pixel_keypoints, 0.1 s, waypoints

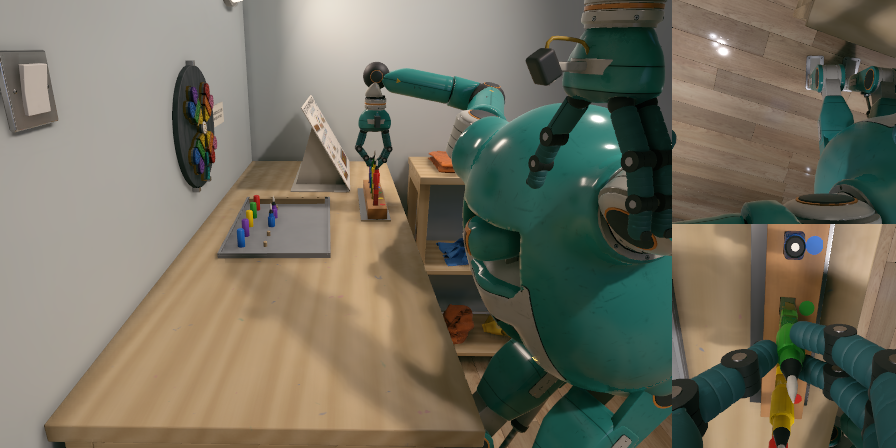R 106 -179 1362, -1 94 35, 99 -3 11, 6, tips 0 -11 145, 12 12 146, -12 13 147. L 237 -28 452, 0 94 35, -25 -34 91, 126, tips 0 75 145, 12 -74 147, -12 -74 147. Base. Camera 441, 0 -94 -35

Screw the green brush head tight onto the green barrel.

R537342501532405503539405499t500514494i500491496m500487495 L773256501699426501812493501 B500500500
